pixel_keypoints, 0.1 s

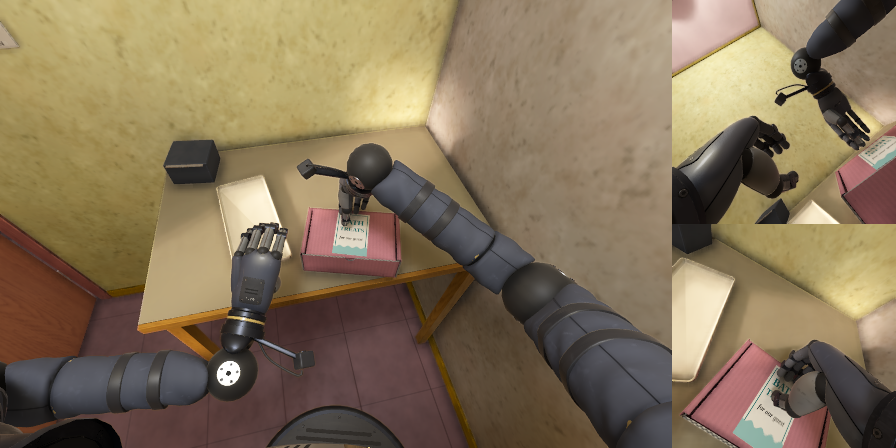R 20 -21 693, -10 73 67, 0 -68 74, 21, tips 15 29 124, 21 65 125, 4 65 125, -12 66 121, -28 68 109. L -106 38 568, 7 -46 88, -16 87 47, 35, tips 15 -22 124, 21 -72 125, 4 -72 125, -13 -73 121, -27 -75 109. Base. Head 3 52. Camera 1442, 0 -61 -79

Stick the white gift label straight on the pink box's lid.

R521410481513489479513468487t500497500i500503500m500503500r500503500l500503500 L424591500442549502444508498t500500500i500500500m500501500r500500500l500500500 B500500500
